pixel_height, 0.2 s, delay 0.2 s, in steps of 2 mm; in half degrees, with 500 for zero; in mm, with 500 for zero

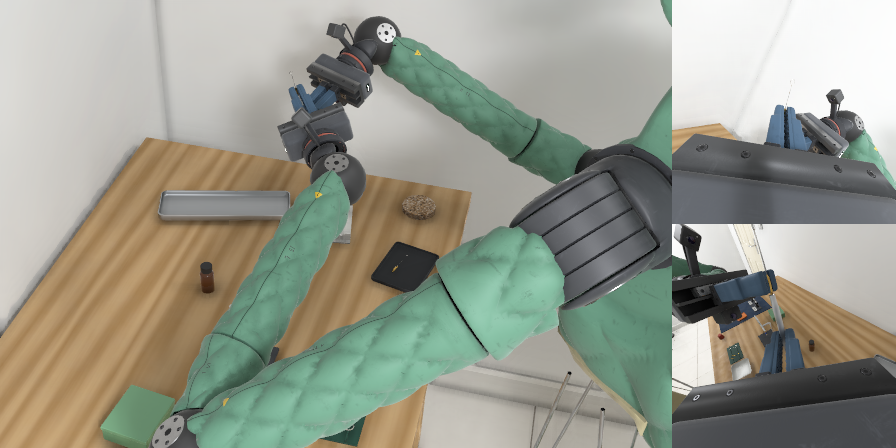R -27 924 1444, -61 33 -72, -77 -1 64, 7. L -40 862 1413, -33 -18 93, 92 -27 28, 3. Camera 2053, 2 63 78, 100 -3 0

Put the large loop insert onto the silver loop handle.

R305114565500500501493 L297093596501503501501
